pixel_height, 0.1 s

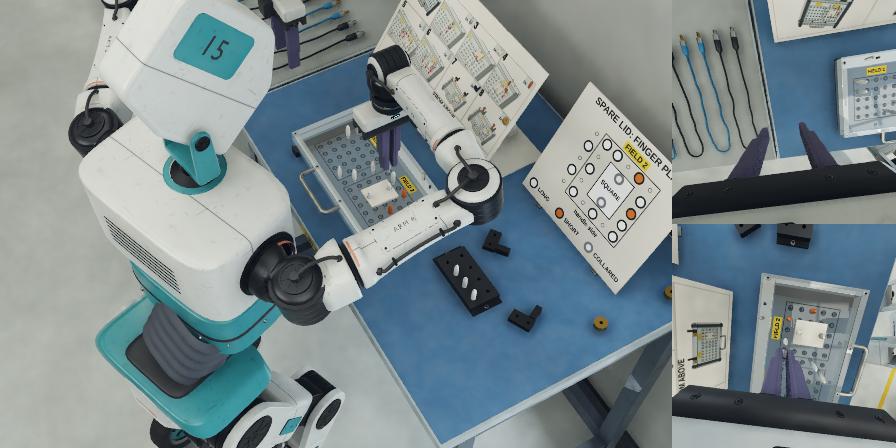R 54 1329 1090, 1 100 0, -89 0 -47, 8. L -151 1274 1347, 0 100 0, 46 0 -89, 56. Base. Camera 1402, -3 82 58, 100 4 0

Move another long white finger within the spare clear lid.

R387162066500500500492 L286051128 B500500500
